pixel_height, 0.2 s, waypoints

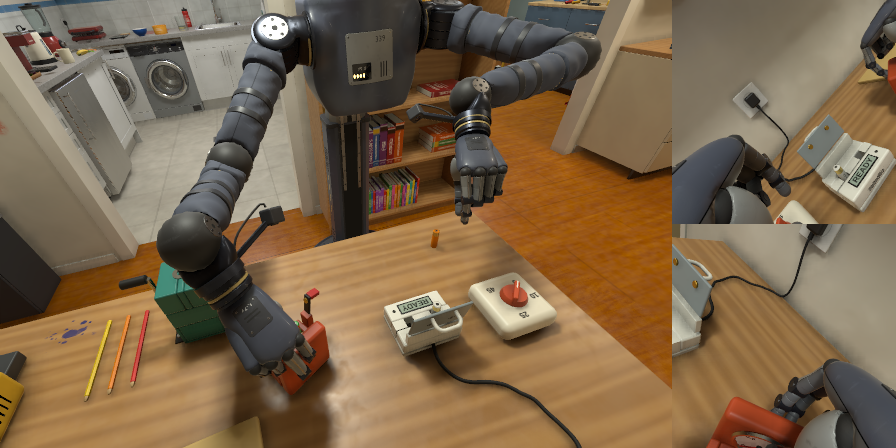R -88 430 230, 13 98 12, 66 0 -75, 16, tips 14 30 124, 24 60 125, 7 62 126, -10 43 56, -22 42 51. L 204 346 437, -4 94 -34, 12 34 93, 14, tips 15 -26 125, 15 -67 126, 7 -43 74, -10 -40 66, -21 -39 59. Camera 513, -4 63 77, 100 7 0

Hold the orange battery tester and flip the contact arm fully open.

R295353080500500500501t500499500i500502500m500502500r500500500l500500500 L461212167500500500499t500500500i500500500m500500500r500500500l500500500
